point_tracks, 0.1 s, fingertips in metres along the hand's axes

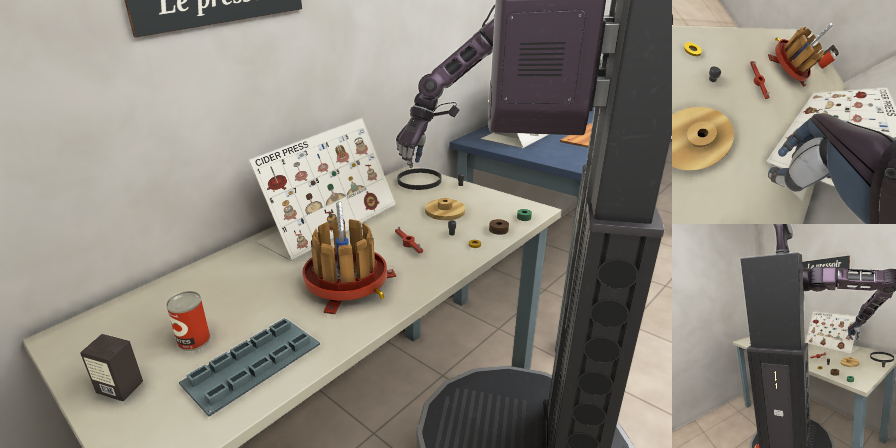R 215 -171 1445, 9 77 63, -65 53 -55, 9, tips 12 24 104, 13 54 105, 6 36 62, -8 33 56, -18 33 50. Base. Camera 670, -8 -88 -47
0: (413.3, 121.8, 1.369)
1: (416.1, 158.3, 1.452)
2: (410.2, 163.1, 1.437)
3 thumb: (0.012, 0.024, 0.104)
4 index: (0.013, 0.054, 0.105)
5 middle: (0.006, 0.036, 0.062)
6 ring: (-0.008, 0.033, 0.056)
7 little: (-0.018, 0.033, 0.050)
base: (0.000, 0.000, 0.000)

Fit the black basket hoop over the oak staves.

0: (413.4, 128.7, 1.377)
1: (416.2, 164.6, 1.460)
2: (410.4, 169.5, 1.445)
4 index: (0.012, 0.055, 0.105)
